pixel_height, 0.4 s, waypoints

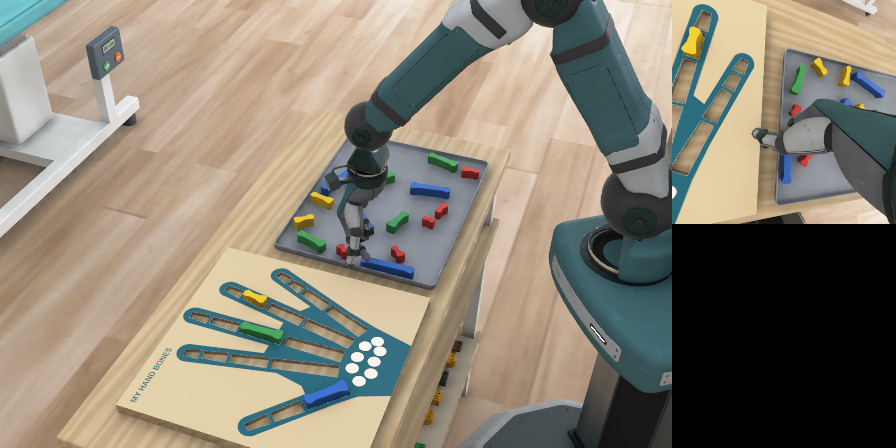R 52 947 1066, 31 80 -52, -41 60 69, 0, tips 55 42 118, 21 45 120, 5 41 64. Base. Camera 1001, 0 64 77, 100 0 0

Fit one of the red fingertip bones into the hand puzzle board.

R403240041500521499500t500499501i499500500m500499500 B500500500
